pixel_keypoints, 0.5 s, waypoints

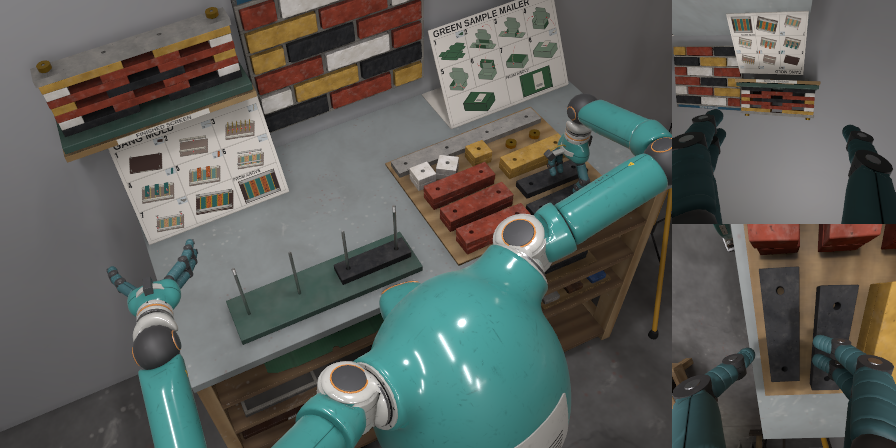R 598 -116 1762, 9 65 76, -41 -67 62, 64, tips 0 -41 145, 12 40 147, -12 40 146. L -338 69 1253, -25 -53 81, -96 28 -11, 126, tips 0 75 145, 12 -74 147, -12 -74 147. Base. Camera 1421, -10 -65 -76

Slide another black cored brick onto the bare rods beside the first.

R744382506747448504725416507t500500500i500500500m500500500 L319615500 B500500500
